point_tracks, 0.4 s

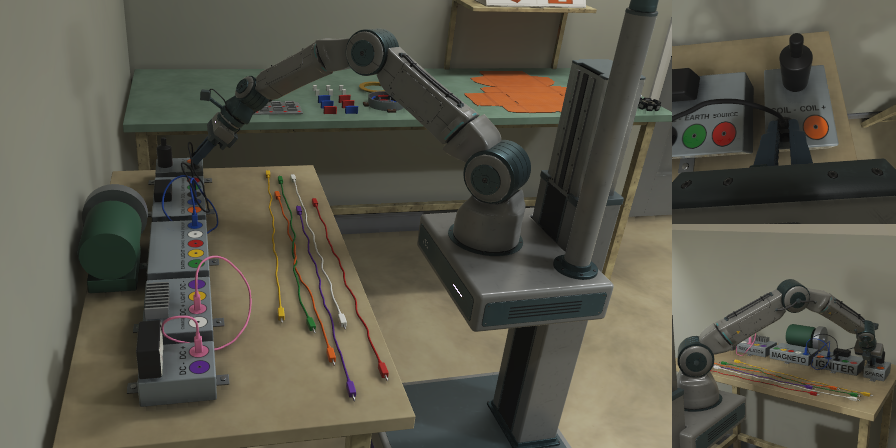R -360 -171 1756, -68 70 23, -20 -47 86, 11. Base. Camera 1580, 5 -88 -48
0: (225.4, 122.8, 1.729)
1: (195.6, 159.1, 1.743)
2: (195.4, 154.4, 1.770)
base: (0.000, 0.000, 0.000)

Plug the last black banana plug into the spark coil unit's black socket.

0: (225.2, 129.4, 1.737)
1: (196.2, 165.2, 1.757)
2: (196.0, 162.1, 1.774)
